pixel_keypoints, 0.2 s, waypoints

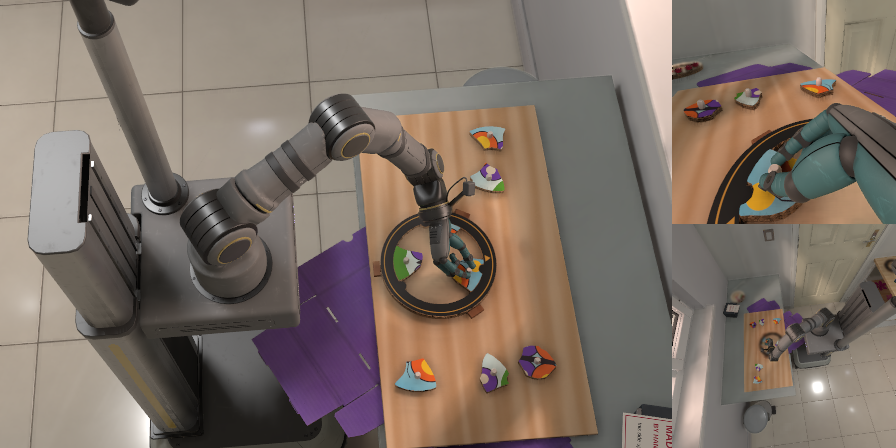R 254 89 1843, 69 60 40, -47 80 -37, 4, tips 13 27 105, 13 49 106, 6 37 59. Base. Camera 2503, -3 -44 -90

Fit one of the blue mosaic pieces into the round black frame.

R589511499633556499626575498t500498500i500502500m500500500 B500500500
